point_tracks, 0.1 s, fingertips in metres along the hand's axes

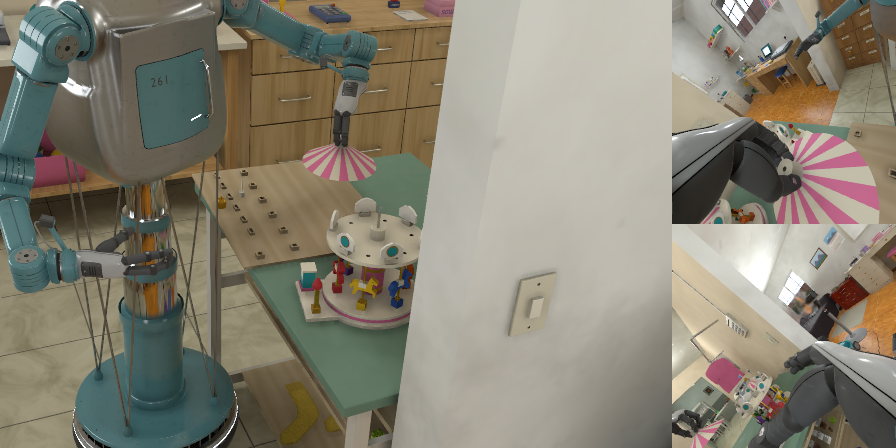R -366 38 1576, 66 -39 65, 75 39 -53, 96, tips 15 -12 123, 21 106 124, 4 106 125. L 13 -205 1936, -7 86 50, 13 -49 86, 18, tips 16 -30 124, 22 -63 125, 4 -63 125. Base. Camera 1084, 7 -87 -50
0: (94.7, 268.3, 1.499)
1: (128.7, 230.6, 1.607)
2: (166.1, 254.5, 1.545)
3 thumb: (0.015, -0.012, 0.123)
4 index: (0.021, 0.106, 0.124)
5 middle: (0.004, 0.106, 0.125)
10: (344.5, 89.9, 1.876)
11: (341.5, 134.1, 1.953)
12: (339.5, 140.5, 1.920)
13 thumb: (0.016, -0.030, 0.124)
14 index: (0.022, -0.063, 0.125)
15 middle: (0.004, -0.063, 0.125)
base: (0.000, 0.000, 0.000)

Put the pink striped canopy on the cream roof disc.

0: (94.7, 268.4, 1.498)
1: (128.7, 230.7, 1.607)
2: (166.1, 254.6, 1.545)
4 index: (0.022, 0.106, 0.124)
10: (356.1, 92.7, 1.814)
11: (351.7, 139.6, 1.883)
12: (351.6, 143.7, 1.863)
13 thumb: (0.018, -0.057, 0.113)
14 index: (0.020, -0.048, 0.119)
15 middle: (0.005, -0.051, 0.120)
